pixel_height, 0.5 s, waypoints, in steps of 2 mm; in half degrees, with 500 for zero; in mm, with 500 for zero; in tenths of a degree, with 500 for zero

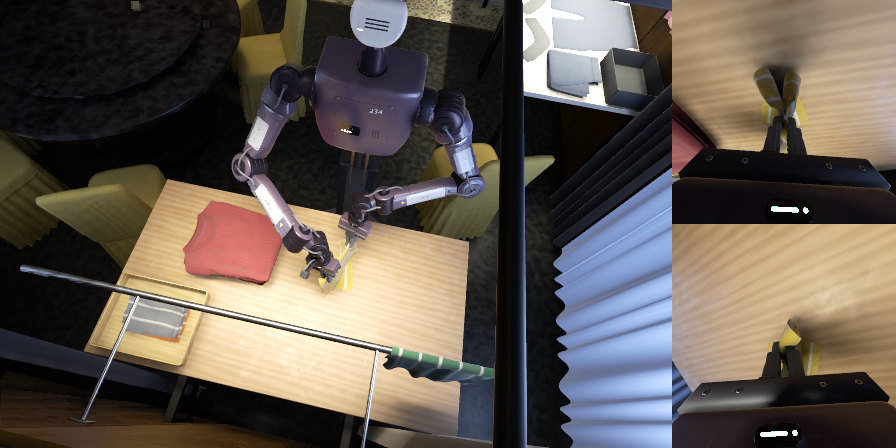R 26 1338 458, 18 96 -22, -84 27 47, 8. L 108 1338 597, -13 95 -29, 87 -3 -49, 8. Base. Camera 2265, 4 89 45, 100 -4 0

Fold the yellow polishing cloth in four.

R320274476491535486496 L354247476491534492496 B500500500
